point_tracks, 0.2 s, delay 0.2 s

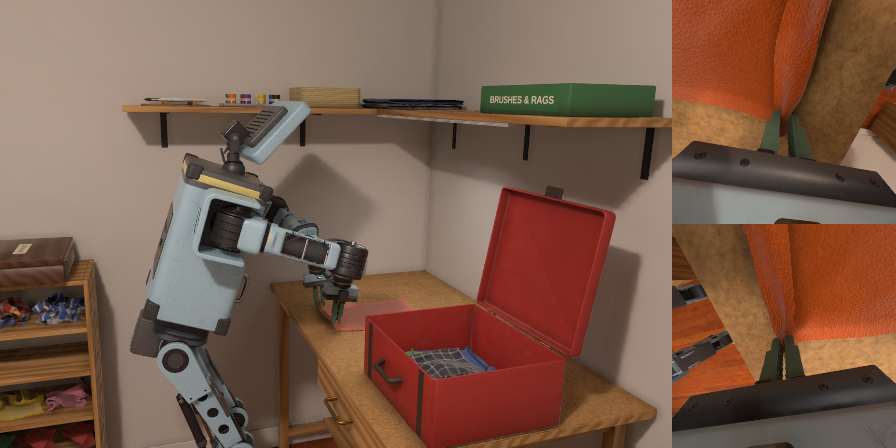R 0 324 1971, -16 98 15, 95 11 29, 6. L -60 296 2179, 6 97 22, -96 12 -25, 12. Base. Camera 767, 2 -98 -21
0: (340.7, 284.7, 1.952)
1: (331.3, 318.3, 1.967)
2: (338.6, 318.8, 1.974)
10: (316.7, 271.3, 2.153)
11: (314.8, 302.5, 2.175)
12: (323.1, 301.2, 2.183)
base: (0.000, 0.000, 0.000)

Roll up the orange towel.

0: (347.0, 279.0, 1.954)
1: (334.6, 312.0, 1.965)
2: (341.7, 313.2, 1.972)
10: (324.7, 266.7, 2.160)
11: (316.7, 297.4, 2.175)
12: (324.4, 297.7, 2.184)
